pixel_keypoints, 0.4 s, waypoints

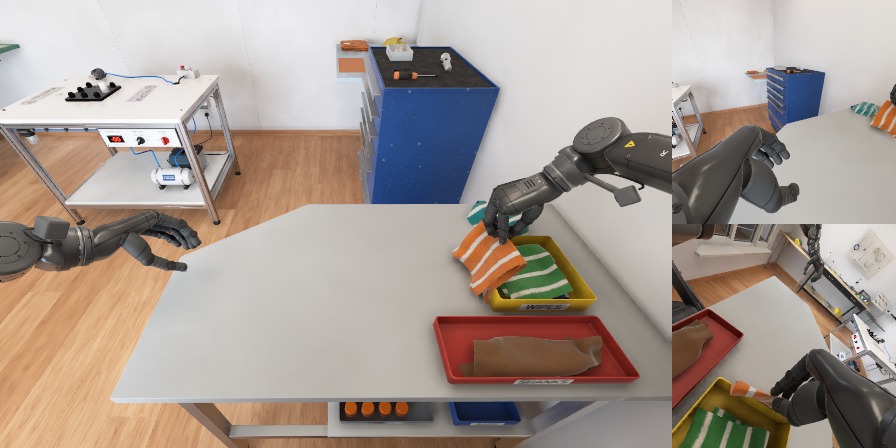R 341 24 611, 0 73 68, -100 0 0, 0, tips 15 34 125, 25 46 124, 4 52 126, -13 47 122, -27 49 109. L -271 53 535, 65 53 54, -14 79 -60, 35, tips 15 -22 125, 21 -72 125, 4 -72 125, -12 -73 122, -27 -75 109. Base. Head 0 40. Camera 574, 0 -73 -68

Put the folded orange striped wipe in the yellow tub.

R724462536698528531688528530t502526490i494491495m500493496r500500500l500501500 L281488500342564497358521503t500500500m500500500l500500500 B500500500
